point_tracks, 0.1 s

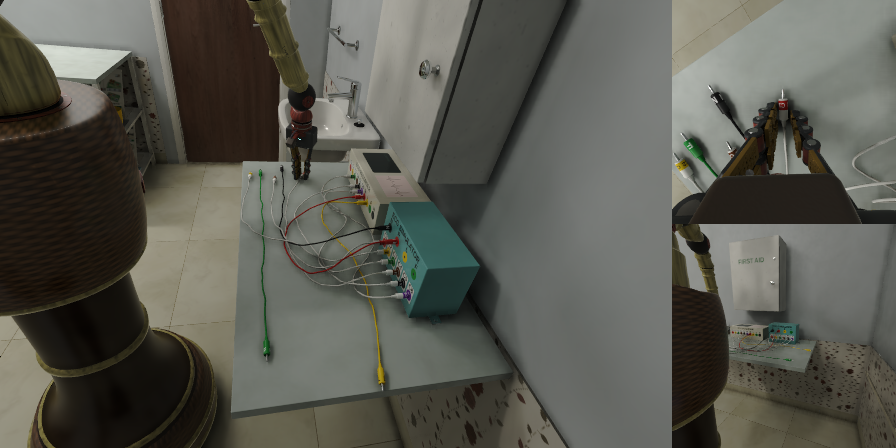R -120 -178 1187, -7 71 70, 95 26 -17, 19. Base. Camera 604, 11 -79 -60
0: (300.9, 142.3, 1.102)
1: (295.7, 170.9, 1.190)
2: (306.0, 173.5, 1.183)
base: (0.000, 0.000, 0.000)

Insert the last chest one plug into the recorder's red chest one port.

0: (300.6, 142.9, 1.104)
1: (295.6, 171.5, 1.191)
2: (305.8, 174.0, 1.185)
